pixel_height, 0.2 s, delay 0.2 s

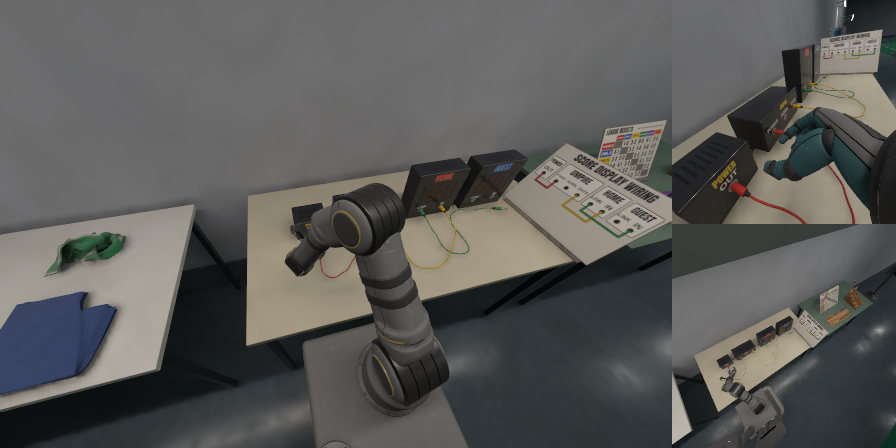R -42 614 493, -25 61 75, 95 0 32, 18, tips 13 18 105, 13 61 105, 5 36 62. Base. Head -14 49. Camera 757, 0 76 66, 100 0 0

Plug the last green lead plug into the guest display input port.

R323231143500500500501t500500500i500500500m500500500 B492446500 E500500
